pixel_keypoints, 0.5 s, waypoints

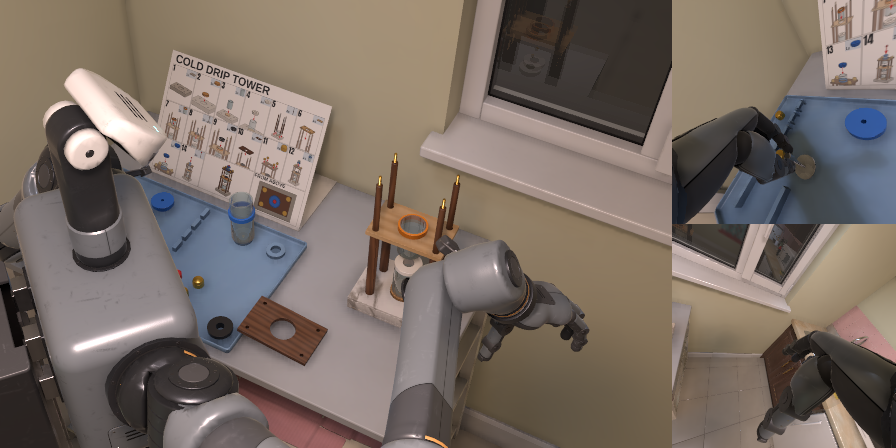R 252 153 1219, -3 69 72, 92 -27 30, 96, tips 17 -13 122, 29 106 123, 6 107 125, -18 107 121. L -514 -45 2052, -3 69 72, 49 64 -59, 0, tips 17 -35 124, 25 -59 125, 6 -44 75, -13 -40 67. Base. Camera 2315, 3 -69 -72

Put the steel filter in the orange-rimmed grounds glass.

R704583500 L265408497275470498272463496t502487495i499514495m500500495r500500495 B500500500
